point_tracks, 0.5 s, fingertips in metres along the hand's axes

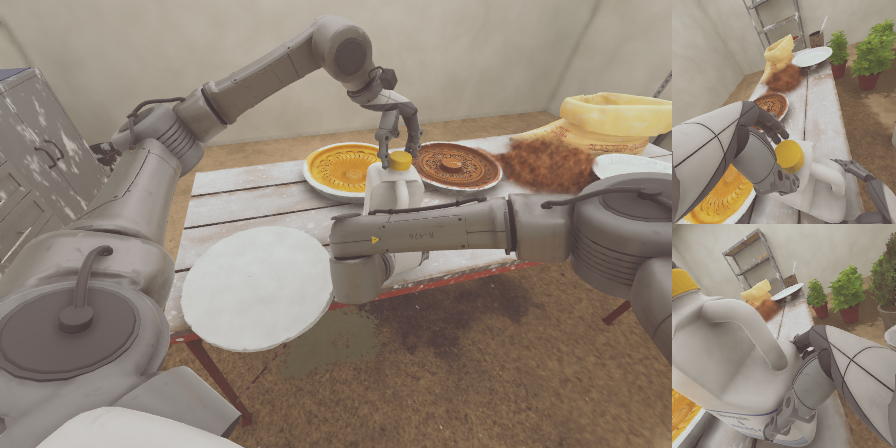R 138 29 663, -1 -21 98, 100 0 1, 104, tips 8 -13 132, 25 112 134, 7 111 135, -11 110 131. L 131 -140 588, 15 83 53, -75 45 -49, 58, tips 13 -14 134, 25 -88 135, 7 -88 135, -11 -44 72. Camera 561, 0 -74 -67
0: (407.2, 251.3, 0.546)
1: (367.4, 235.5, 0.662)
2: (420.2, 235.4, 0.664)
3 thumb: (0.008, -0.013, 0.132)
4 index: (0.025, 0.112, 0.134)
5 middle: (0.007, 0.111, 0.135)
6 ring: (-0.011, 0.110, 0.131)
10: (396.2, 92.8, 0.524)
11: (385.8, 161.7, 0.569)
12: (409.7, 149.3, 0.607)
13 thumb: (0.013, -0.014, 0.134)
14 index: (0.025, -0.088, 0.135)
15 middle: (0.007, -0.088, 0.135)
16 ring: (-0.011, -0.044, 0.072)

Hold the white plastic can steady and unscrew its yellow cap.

0: (406.9, 251.4, 0.546)
1: (369.5, 235.7, 0.663)
2: (417.7, 235.4, 0.664)
3 thumb: (0.004, 0.016, 0.134)
4 index: (0.025, 0.086, 0.138)
5 middle: (0.006, 0.089, 0.135)
6 ring: (-0.011, 0.103, 0.132)
10: (396.2, 92.7, 0.524)
11: (390.8, 159.0, 0.576)
12: (405.3, 151.5, 0.600)
13 thumb: (0.014, -0.027, 0.133)
14 index: (0.025, -0.077, 0.135)
15 middle: (0.007, -0.078, 0.135)
16 ring: (-0.011, -0.044, 0.071)
